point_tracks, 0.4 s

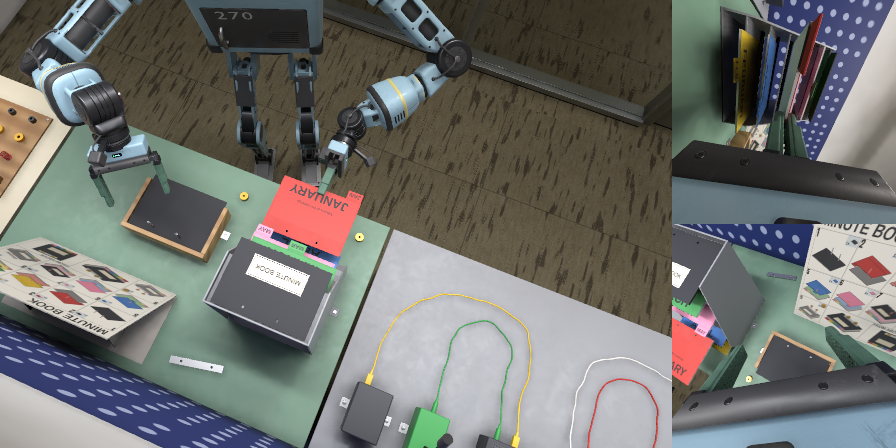R -429 -66 1074, 14 80 59, -97 24 -10, 110. L -35 -84 1267, -38 88 -28, 0 -30 -95, 4. Base. Camera 1324, 2 -32 -95
0: (115.0, 143.3, 1.004)
1: (166.9, 185.8, 1.081)
2: (106.6, 199.8, 1.067)
10: (338.8, 150.9, 1.301)
11: (321.1, 188.6, 1.256)
12: (321.3, 192.1, 1.279)
base: (0.000, 0.000, 0.000)

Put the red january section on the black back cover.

0: (115.0, 143.5, 1.004)
1: (166.9, 186.0, 1.081)
2: (106.6, 199.9, 1.068)
10: (306.3, 136.0, 1.312)
11: (287.6, 173.1, 1.268)
12: (288.3, 176.2, 1.288)
